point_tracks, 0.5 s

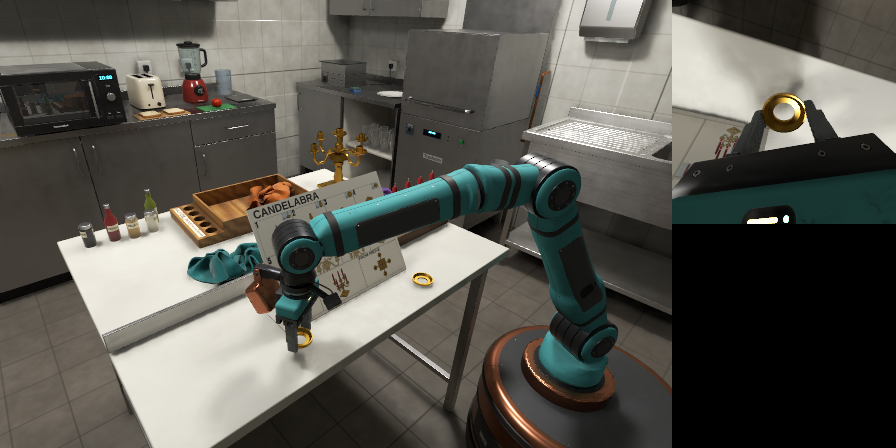R -78 239 844, -2 88 47, -35 43 -83, 55. Base. Camera 663, 2 -88 -47
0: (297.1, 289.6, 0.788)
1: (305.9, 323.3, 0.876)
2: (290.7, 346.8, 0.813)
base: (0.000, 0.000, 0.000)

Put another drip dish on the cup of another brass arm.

0: (297.4, 283.2, 0.781)
1: (305.3, 319.1, 0.865)
2: (292.0, 339.4, 0.810)
